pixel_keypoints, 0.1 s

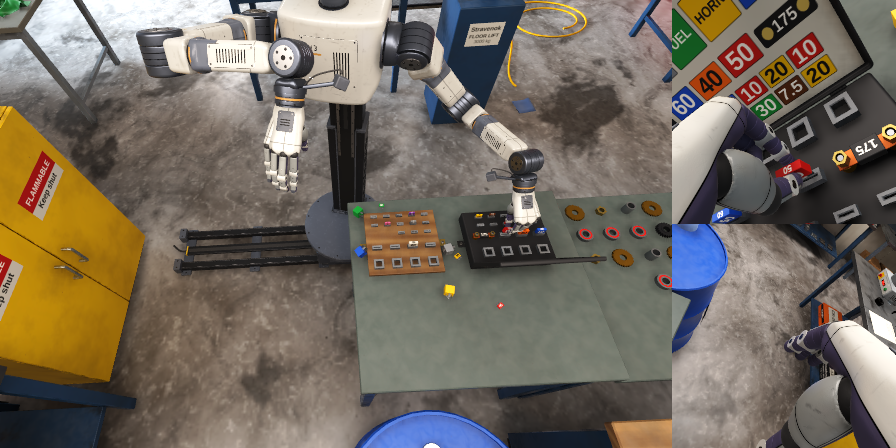R -85 -129 819, 4 50 86, -22 85 -48, 96, tips 15 -12 123, 21 106 124, 4 106 125, -13 107 122, -28 104 102. L 556 13 1173, 4 54 84, -10 -83 55, 0, tips 16 -37 124, 17 -56 125, 6 -45 63, -10 -43 56, -22 -41 51. Base. Camera 2019, -4 -50 -86

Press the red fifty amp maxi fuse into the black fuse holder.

R453355500 L686472500669499502672511498t502488496i502512496m500500500r500500500l500500500 B500500500
